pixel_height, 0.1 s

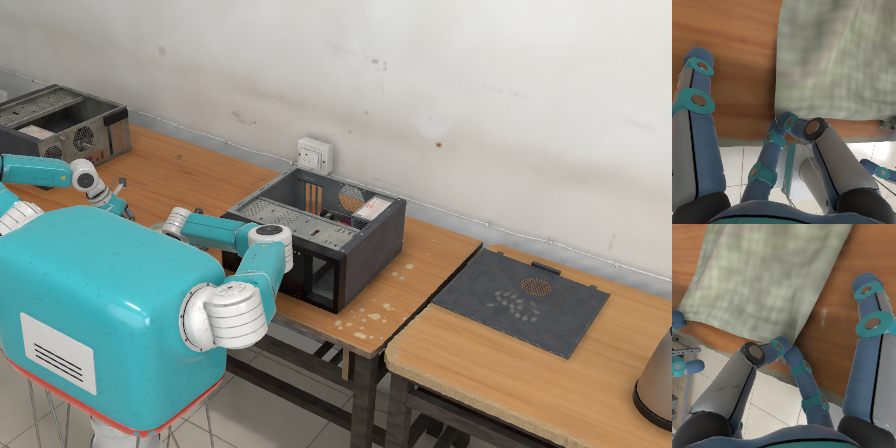R -384 1114 1669, -20 77 61, 26 64 -72, 0, tips 0 -3 124, 75 0 122, 0 8 125, -75 0 122. L -529 1109 1751, 41 90 17, 83 -44 35, 0, tips 0 4 124, 77 0 122, 0 -5 127, -75 0 122. Camera 1137, 2 52 85, 100 -3 0

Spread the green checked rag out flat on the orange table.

R177253017499500500500t500510495i501500500m500483490r500500500 L128233023500500501500t500488493i499500500m500522488
